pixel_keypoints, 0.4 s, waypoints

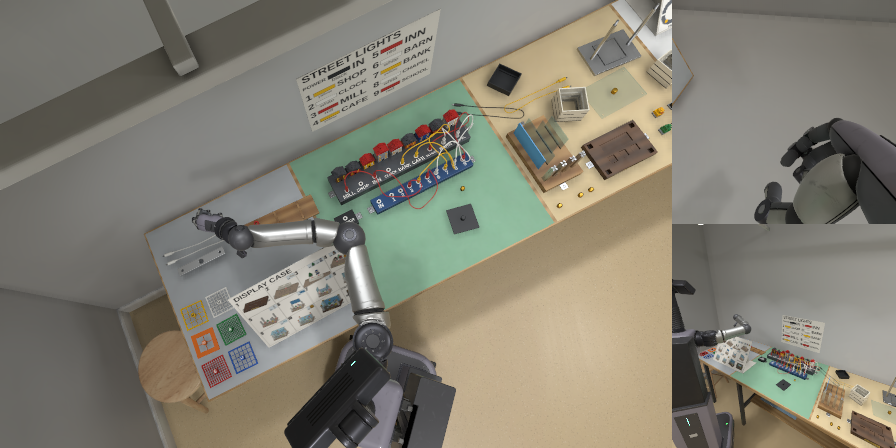R -384 -30 1466, -17 -47 86, -98 5 -17, 10, tips 14 23 91, 14 56 92, 6 36 62, -8 34 55. Base. Camera 1687, -9 -27 -96

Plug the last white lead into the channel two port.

R370512501377483500370483501t500500500i500501500m500500500r500500500 B605531502
